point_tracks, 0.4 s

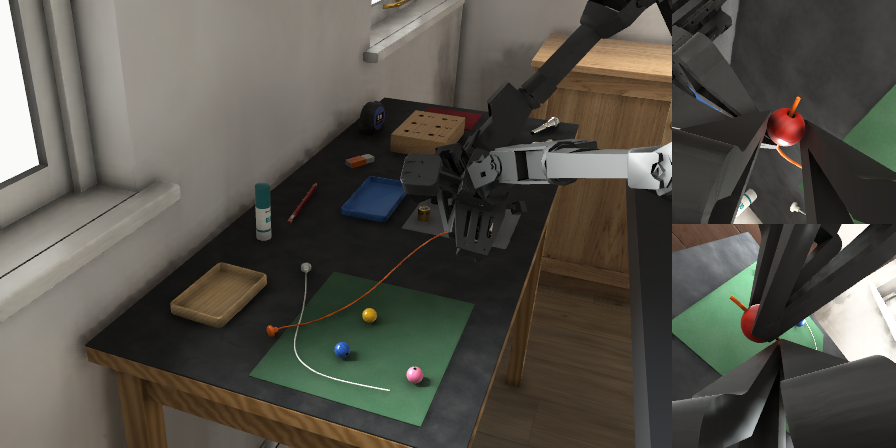R 162 4 1034, -40 65 -65, -46 -75 -47, 0. L 174 11 1012, -16 40 90, -24 87 -43, 19. Camera 570, 2 -89 -46
0: (469.9, 175.5, 1.112)
1: (449.7, 230.9, 1.039)
2: (444.4, 220.6, 1.030)
10: (487.5, 193.4, 0.904)
11: (455.7, 242.6, 1.004)
12: (460.4, 218.6, 1.021)

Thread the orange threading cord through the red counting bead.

0: (469.7, 175.4, 1.112)
1: (450.8, 233.4, 1.041)
2: (442.9, 217.8, 1.027)
10: (487.4, 193.5, 0.904)
11: (456.3, 239.6, 1.006)
12: (459.7, 221.8, 1.019)
